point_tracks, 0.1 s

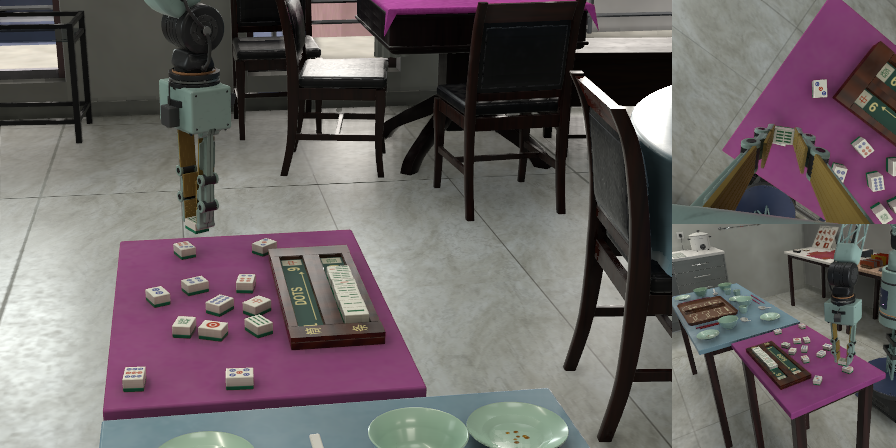R -252 -23 1997, -1 94 34, 60 28 -75, 37. Base. Camera 736, 0 -94 -34
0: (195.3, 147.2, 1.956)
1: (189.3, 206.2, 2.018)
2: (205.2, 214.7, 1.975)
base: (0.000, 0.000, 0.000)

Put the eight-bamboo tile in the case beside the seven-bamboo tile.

0: (216.5, 150.3, 1.937)
1: (210.1, 211.1, 1.993)
2: (227.5, 217.1, 1.962)
